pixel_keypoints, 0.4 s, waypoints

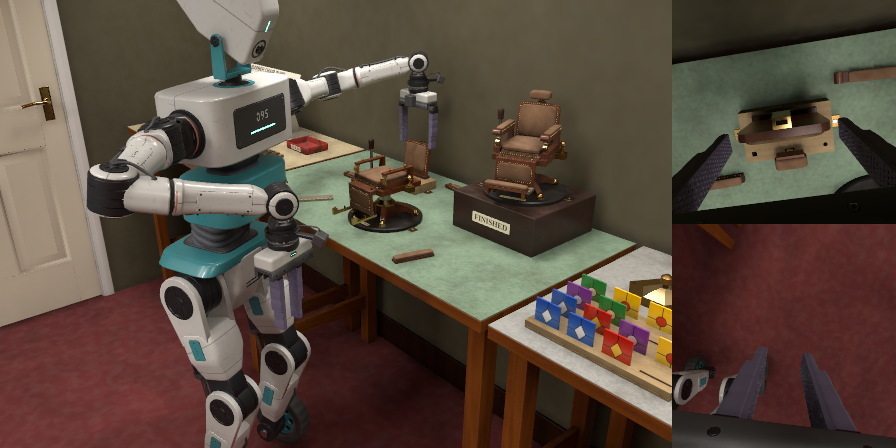R -98 192 1322, 3 91 40, -57 35 -74, 40. L 272 -276 2125, 4 91 40, 58 30 -75, 126. Base. Camera 753, -4 -92 -40

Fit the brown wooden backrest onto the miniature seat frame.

R448560500 L580332504595392504566377504 B500500500
